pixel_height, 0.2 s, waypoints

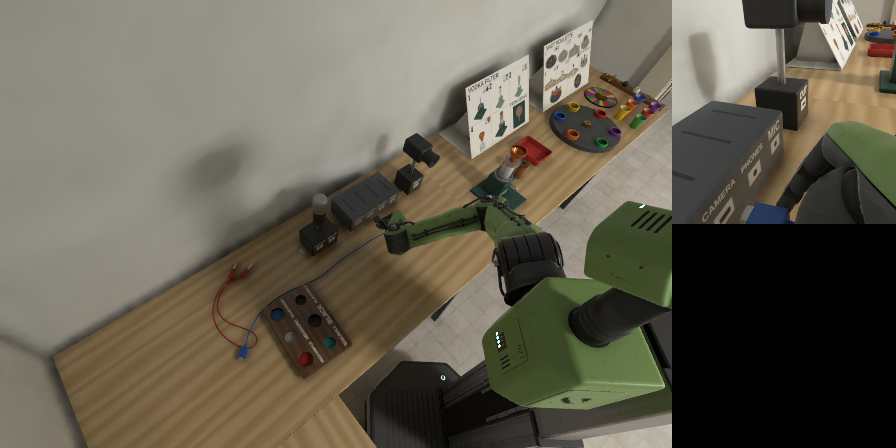R 226 1072 756, -39 81 43, 71 -3 70, 6, tips 16 33 124, 15 64 126, 7 45 63, -10 43 56. Base. Camera 1130, 5 82 57, 100 -6 0

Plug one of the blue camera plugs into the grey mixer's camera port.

R381218078504504501494t502516495i502485495m500500500r500500500
